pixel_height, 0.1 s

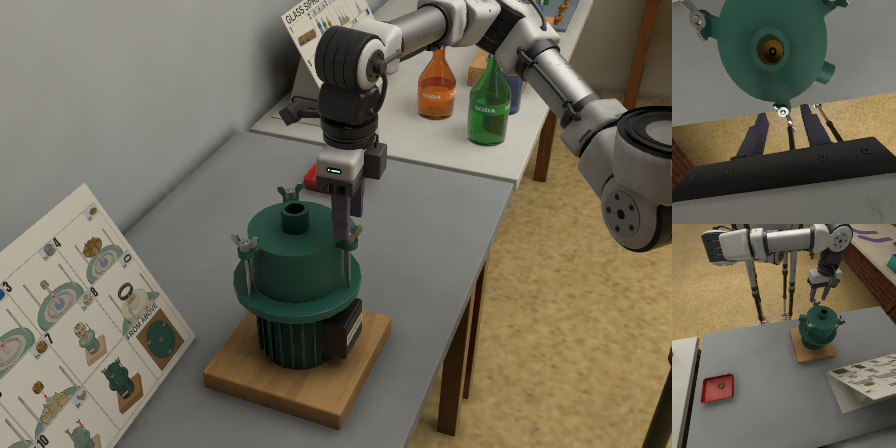R 10 561 819, -1 100 1, 33 -1 95, 46. Base. Camera 845, -1 57 82, 100 1 0

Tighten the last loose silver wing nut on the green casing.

R352191325 B500500500
